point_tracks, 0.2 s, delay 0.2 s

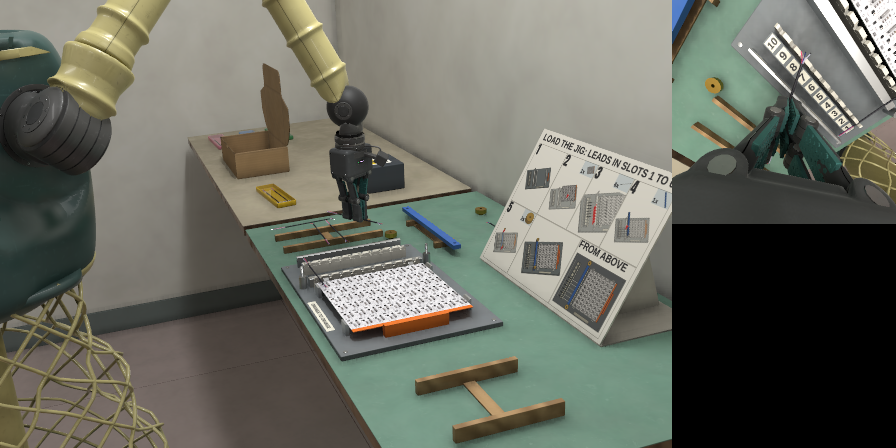R 41 -26 1672, 7 94 35, -69 30 -66, 2. Base. Camera 642, -7 -94 -33
0: (350.1, 157.6, 1.631)
1: (357.2, 209.6, 1.679)
2: (350.3, 212.5, 1.665)
base: (0.000, 0.000, 0.000)

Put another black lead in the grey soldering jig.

0: (326.4, 177.4, 1.539)
1: (335.0, 232.6, 1.583)
2: (326.1, 234.7, 1.576)
